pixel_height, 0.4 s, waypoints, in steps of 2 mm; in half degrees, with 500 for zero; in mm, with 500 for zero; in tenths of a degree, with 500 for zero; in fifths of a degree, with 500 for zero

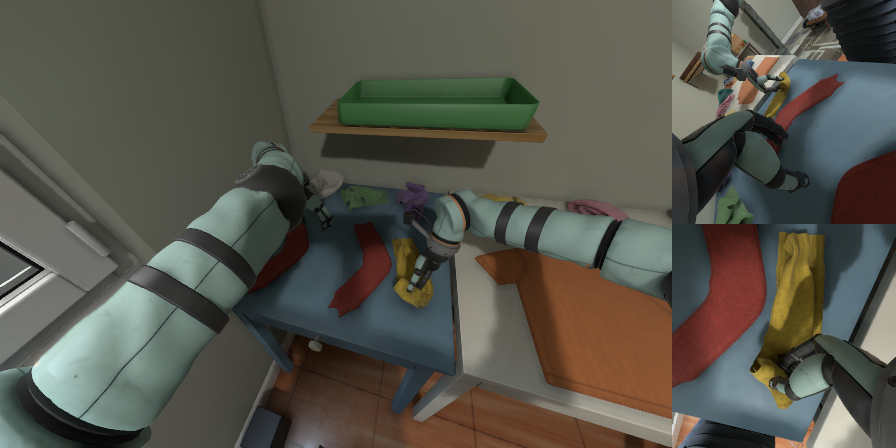R 139 476 276, -59 55 -59, 39 84 39, 1, tips 14 32 104, 19 46 104, 4 45 103. L -93 417 450, 1 100 0, -91 1 40, 53, tips 13 -7 105, 18 -72 105, 3 -72 105. Base. Head 17 29. Camera 1259, -5 68 73, 100 8 0

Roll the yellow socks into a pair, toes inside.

R413284393482500518499t503530484i498483491m500493497 L313224421t500500500i500500500m500501500 B500500500
